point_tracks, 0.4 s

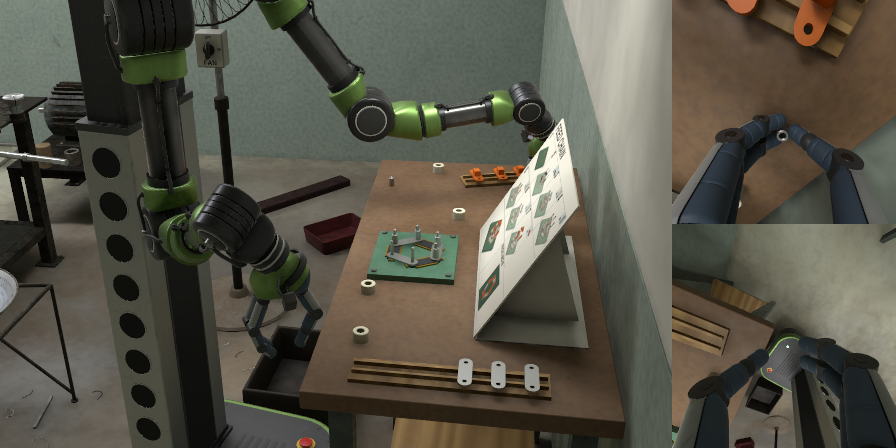R -80 181 1278, 3 90 44, -94 17 -29, 33, tips 0 -26 145, 12 24 146, -12 24 146. L 486 -78 1947, 2 90 44, 91 -19 35, 3, tips 0 13 146, 12 -6 147, -12 -8 147. Base. Camera 820, -3 -90 -44
0: (278.7, 272.2, 1.225)
1: (299.5, 336.7, 1.285)
2: (266.7, 343.9, 1.270)
3: (0.000, -0.026, 0.145)
4: (0.012, 0.024, 0.146)
5: (-0.012, 0.024, 0.146)
10: (546.9, 141.5, 1.894)
11: (546.3, 188.8, 1.951)
12: (538.2, 190.6, 1.942)
13: (0.000, 0.013, 0.146)
14: (0.012, -0.006, 0.147)
15: (-0.012, -0.008, 0.147)
base: (0.000, 0.000, 0.000)

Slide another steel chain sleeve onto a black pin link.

0: (278.8, 272.3, 1.225)
1: (299.6, 336.7, 1.285)
2: (266.9, 343.8, 1.270)
3: (0.000, -0.025, 0.145)
10: (547.0, 139.0, 1.892)
11: (545.9, 186.5, 1.948)
12: (538.9, 188.1, 1.941)
13: (0.000, 0.007, 0.144)
14: (0.012, -0.003, 0.145)
15: (-0.012, -0.006, 0.145)
